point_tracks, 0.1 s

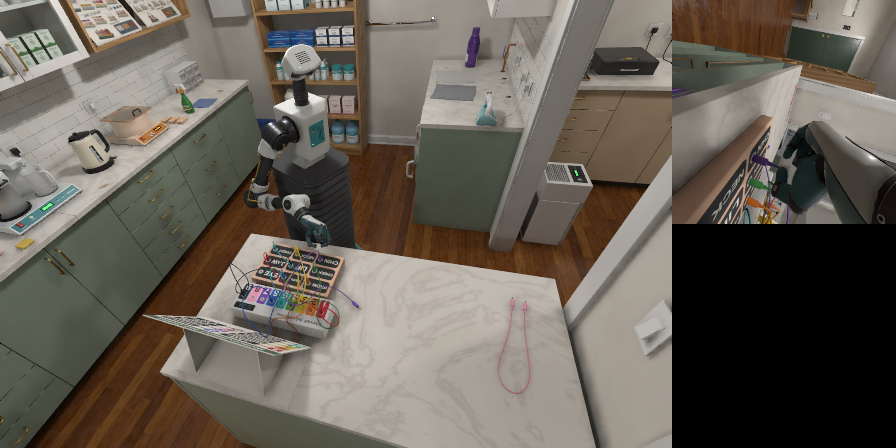R -70 98 1285, 2 94 -33, 99 -5 -9, 5, tips 18 32 107, 18 62 108, 7 43 74, -10 40 66, -22 39 60. Base. Camera 1898, -9 -73 -68
0: (317.4, 219.3, 1.325)
1: (314.4, 247.5, 1.286)
2: (320.5, 247.2, 1.284)
3: (0.018, 0.032, 0.107)
4: (0.018, 0.062, 0.108)
5: (0.007, 0.043, 0.074)
6: (-0.010, 0.040, 0.066)
7: (-0.022, 0.039, 0.060)
base: (0.000, 0.000, 0.000)

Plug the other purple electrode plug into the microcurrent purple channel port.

0: (318.5, 213.1, 1.302)
1: (314.3, 241.9, 1.268)
2: (320.5, 241.6, 1.262)
4: (0.018, 0.061, 0.108)
5: (0.007, 0.043, 0.073)
7: (-0.021, 0.039, 0.059)
